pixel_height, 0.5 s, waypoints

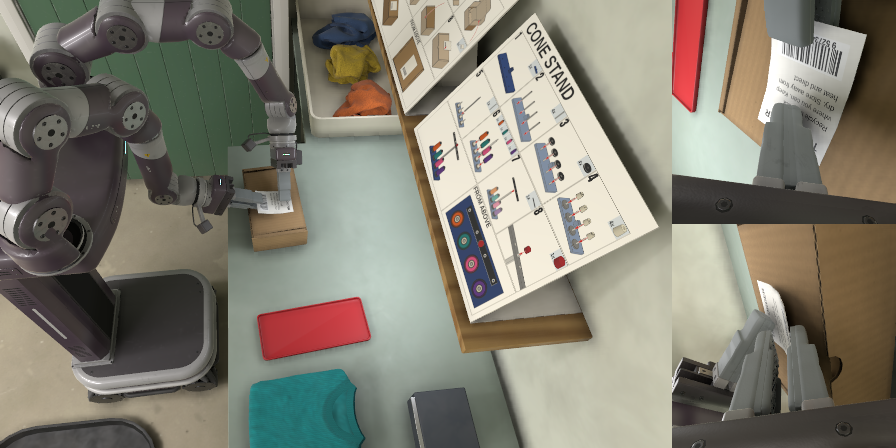R -129 989 712, 87 44 20, -43 90 -9, 12. L -58 995 734, 7 71 -70, -24 70 68, 0. Base. Camera 1075, 6 83 55, 100 -7 0

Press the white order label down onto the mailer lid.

R249206110500495518526 L283196076501500501501 B500500500
